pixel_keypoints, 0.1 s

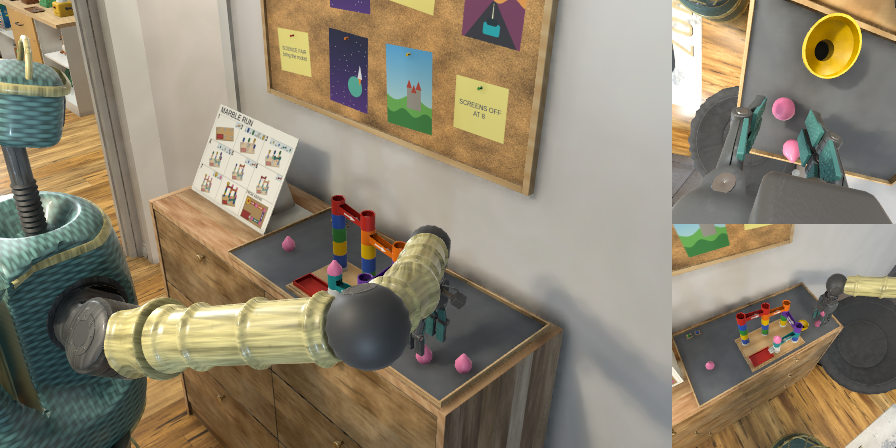R 194 246 1489, 3 87 49, 76 -34 56, 55. Base. Camera 1026, -3 -87 -49

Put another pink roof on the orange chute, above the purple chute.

R588615509 B500500500
